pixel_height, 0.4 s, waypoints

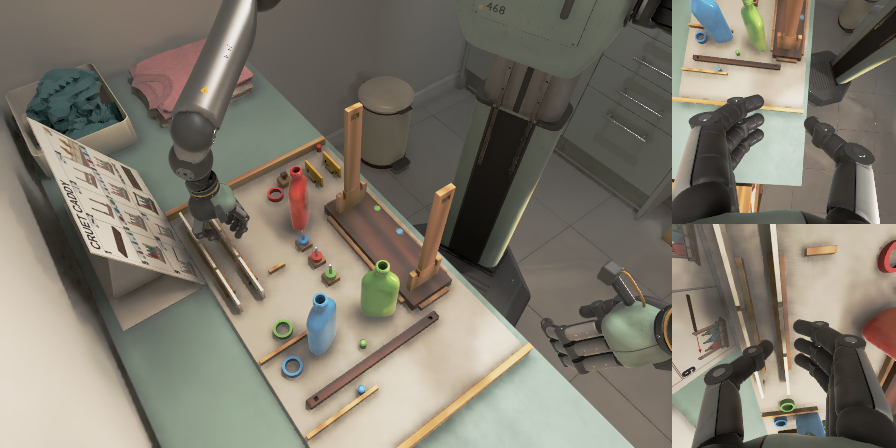R -251 856 624, 6 100 5, 82 -7 57, 23, tips 0 -21 144, 23 20 146, 0 20 146, -23 19 146. L 330 639 298, -30 84 45, 80 -3 59, 46, tips 0 33 144, 23 -31 146, 0 -31 146, -23 -32 146. Base. Camera 949, -1 80 60, 100 1 0

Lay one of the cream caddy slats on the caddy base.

R227239060500500499490t500508498i500495500m500495500r500495500 L574324310500500500501i500501500m500500500r500500500 B500500500
